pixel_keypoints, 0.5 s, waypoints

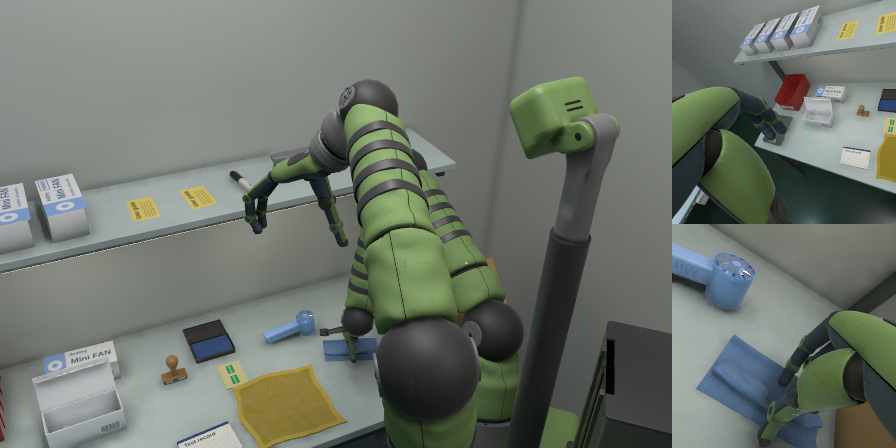R 45 337 1835, 8 78 62, -10 -61 78, 24, tips 16 13 146, 15 71 144, 6 33 81. L -55 12 1063, -1 85 53, 94 19 -28, 118, tips 15 27 141, 23 -110 144, 6 -110 144. Camera 1283, 1 -85 -53

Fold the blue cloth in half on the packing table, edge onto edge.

R511633502515693496516668504t499486498i500511500m500500500 L463407500506522500424498500
